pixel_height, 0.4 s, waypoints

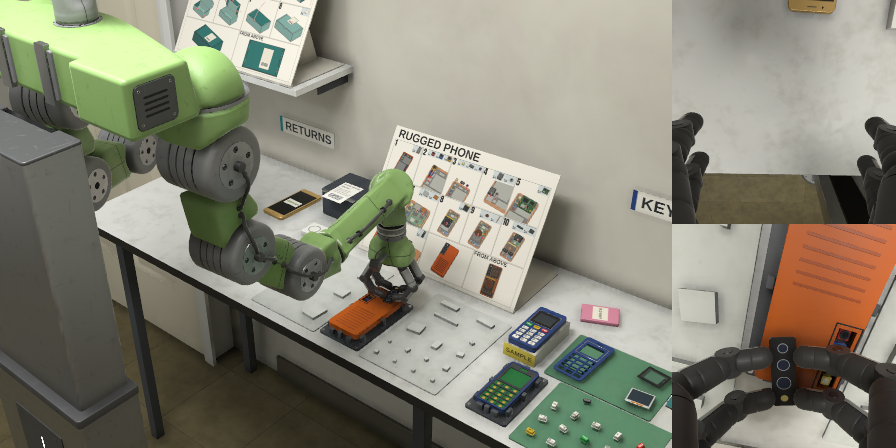R 85 1046 1487, 1 100 0, -90 1 44, 14, tips 19 -15 130, 18 15 131, -18 15 131, -18 -15 131. L -316 913 1818, 0 100 0, 75 0 -66, 126, tips 18 74 147, 18 -74 147, -18 -74 147, -18 74 147. Base. Camera 1077, -2 50 86, 100 3 0

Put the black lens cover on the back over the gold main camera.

R371290033501531501486t500505497i500492496m500491496r500508496 L214172164 B500500500
